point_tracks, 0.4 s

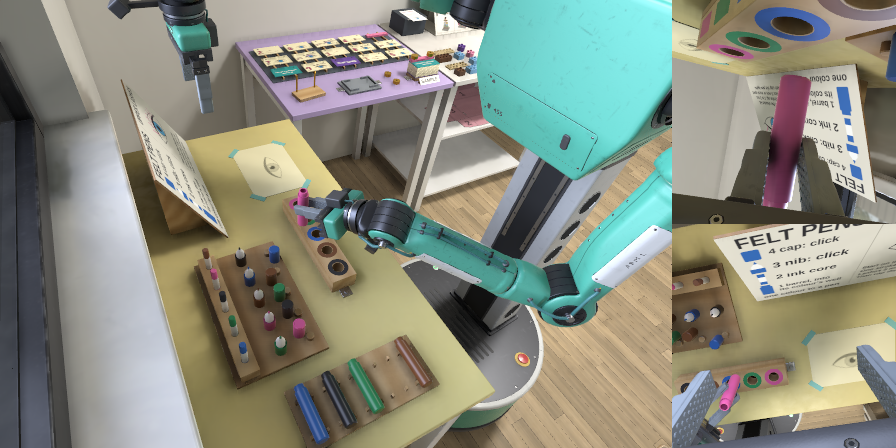R -249 -243 742, -8 68 72, -46 -67 58, 110. L -67 -38 880, -81 -18 55, -54 59 -60, 22. Base. Camera 733, 8 -69 -72
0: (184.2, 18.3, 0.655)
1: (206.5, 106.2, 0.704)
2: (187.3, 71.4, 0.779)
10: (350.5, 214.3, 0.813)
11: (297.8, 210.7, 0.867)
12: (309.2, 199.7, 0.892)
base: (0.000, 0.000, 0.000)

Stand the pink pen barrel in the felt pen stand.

0: (184.2, 18.2, 0.655)
1: (206.6, 106.0, 0.704)
2: (187.3, 71.3, 0.780)
10: (345.2, 197.7, 0.852)
11: (298.0, 192.6, 0.913)
12: (303.3, 187.7, 0.925)
